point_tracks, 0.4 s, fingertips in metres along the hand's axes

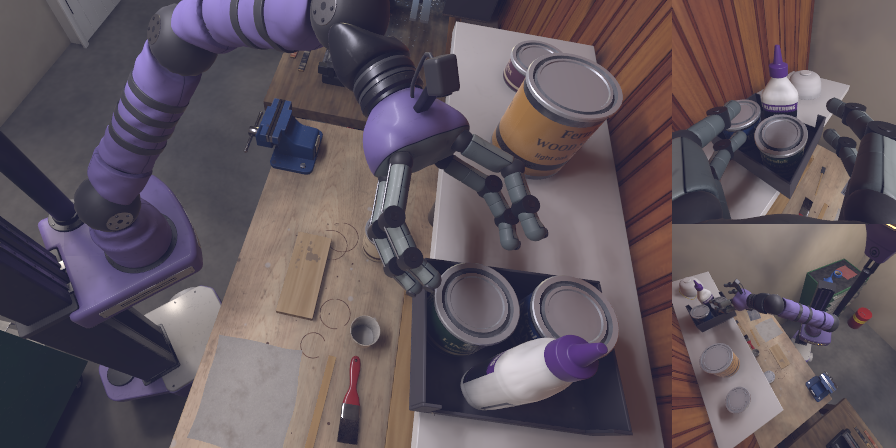R 113 24 331, 40 90 -19, -90 35 -25, 86, tips 19 -51 146, 18 51 147, -18 52 147, -18 -51 147. Camera 949, 5 -48 -87
0: (408.0, 129.8, 0.353)
1: (519.4, 229.6, 0.344)
2: (415.8, 275.7, 0.318)
3 thumb: (0.019, -0.051, 0.146)
4 index: (0.018, 0.051, 0.147)
5 middle: (-0.018, 0.052, 0.147)
6 ring: (-0.018, -0.051, 0.147)

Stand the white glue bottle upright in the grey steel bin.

0: (305.6, 90.8, 0.349)
1: (424.6, 179.9, 0.363)
2: (313.4, 240.7, 0.326)
3 thumb: (0.019, -0.058, 0.146)
4 index: (0.018, 0.058, 0.147)
5 middle: (-0.018, 0.058, 0.147)
6 ring: (-0.018, -0.058, 0.147)
